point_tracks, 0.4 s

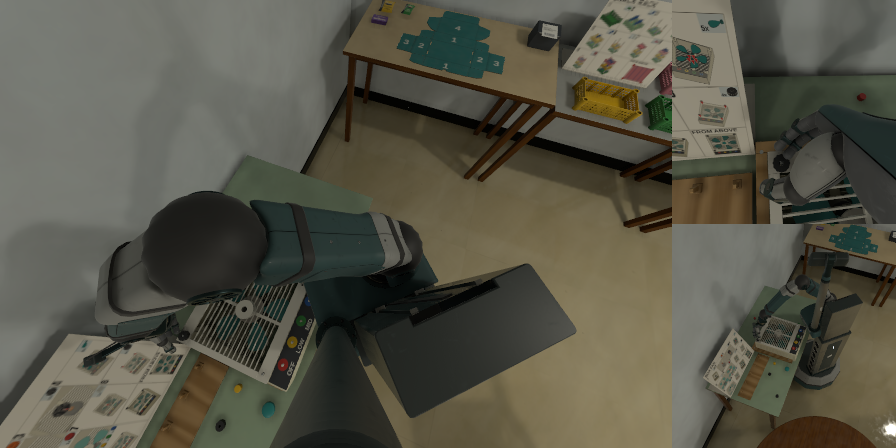R -433 305 592, 2 86 52, -51 -44 74, 39, tips 15 20 125, 24 74 126, 6 74 126. Base. Camera 1573, 0 -36 -93
0: (150.6, 308.7, 0.530)
1: (170.5, 348.0, 0.570)
2: (171.3, 329.8, 0.613)
3: (0.015, 0.020, 0.125)
4: (0.024, 0.074, 0.126)
5: (0.006, 0.074, 0.126)
base: (0.000, 0.000, 0.000)

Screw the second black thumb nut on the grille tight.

0: (134.2, 328.0, 0.503)
1: (182.0, 340.4, 0.590)
2: (164.6, 336.2, 0.605)
4: (0.024, 0.073, 0.126)
5: (0.007, 0.074, 0.126)
base: (0.000, 0.000, 0.001)
